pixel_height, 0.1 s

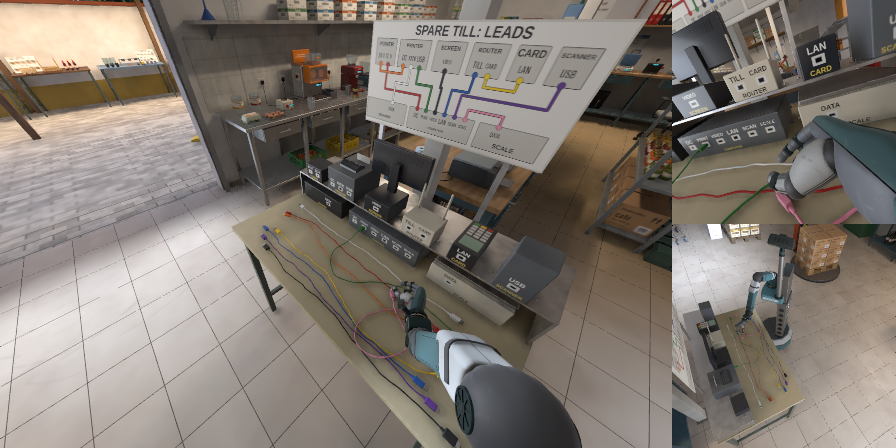R 224 696 440, -43 49 76, 87 -2 50, 7, tips 16 31 123, 16 64 124, 6 44 73. Base. Head 89 42. Camera 766, 0 67 74, 100 0 0

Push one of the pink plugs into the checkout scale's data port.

R395292039501500501505t499495501i499504501m500500500 B500500500
